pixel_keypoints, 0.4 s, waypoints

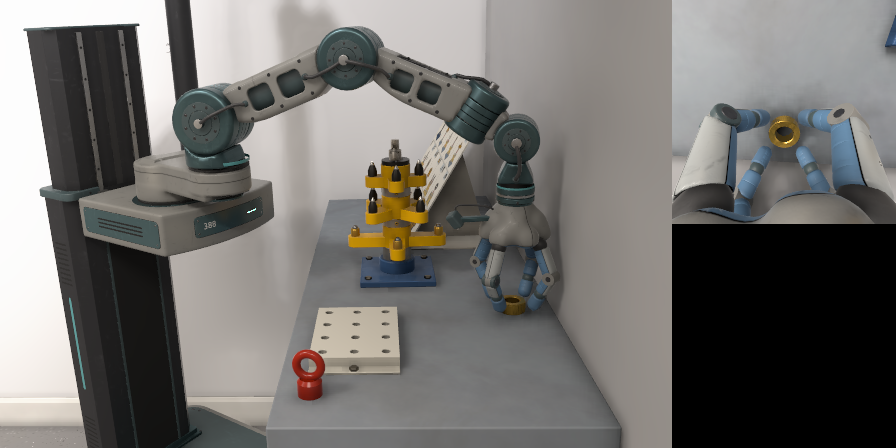R 293 116 1139, 5 96 29, 70 -24 68, 57, tips 0 -38 158, 38 0 158, 0 38 158, -38 0 158. Base. Camera 482, -4 -96 -29

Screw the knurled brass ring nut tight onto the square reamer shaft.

R676507502665619507684602498t500509500i493500500m500492500r508500500 B500500500
